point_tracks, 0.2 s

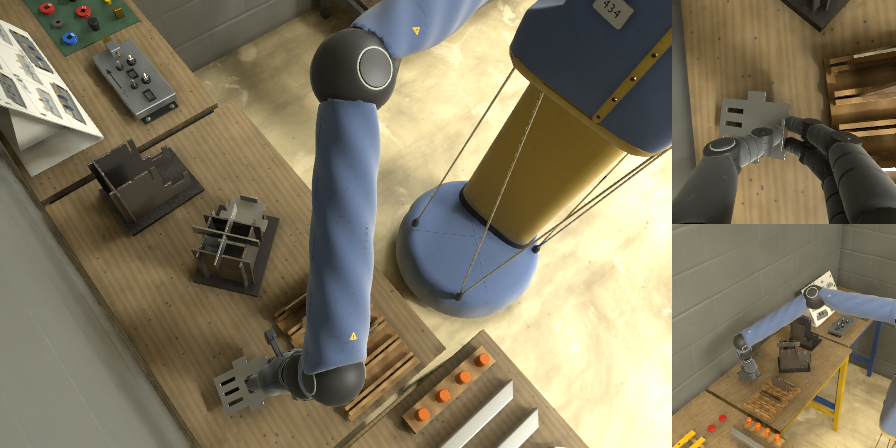R -132 303 1088, -33 24 91, 86 -34 39, 0, tips 0 -12 176, 15 10 177, -15 10 177. Base. Camera 1187, 8 -41 -91
0: (284.8, 371.9, 0.978)
1: (266.3, 373.0, 1.084)
2: (275.1, 368.6, 1.092)
3: (0.000, -0.012, 0.176)
4: (0.015, 0.010, 0.177)
5: (-0.015, 0.010, 0.177)
base: (0.000, 0.000, 0.000)

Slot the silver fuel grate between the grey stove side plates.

0: (285.1, 370.9, 0.971)
1: (266.2, 372.1, 1.077)
2: (275.1, 367.8, 1.085)
3: (0.000, 0.010, 0.164)
4: (0.015, -0.006, 0.170)
5: (-0.015, -0.006, 0.170)
